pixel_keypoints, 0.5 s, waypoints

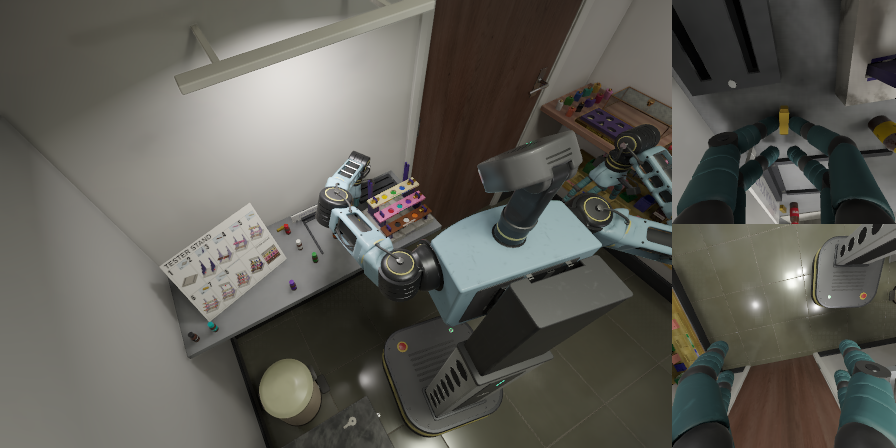R 774 -82 1031, 7 58 81, -96 27 -10, 112, tips 19 -66 131, 19 66 131, -19 66 131, -19 -66 131. L 40 -71 1335, -17 64 75, 31 76 -58, 8, tips 18 12 131, 19 -12 131, -19 -13 131, -19 12 131. Base. Camera 1061, -8 -58 -81

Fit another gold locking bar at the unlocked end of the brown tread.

R774417500770450500732467500t500500500i500500500m500500500r500500500 L519433509513469511512464505t500488495i500516493m500517493r500484492 B500500500
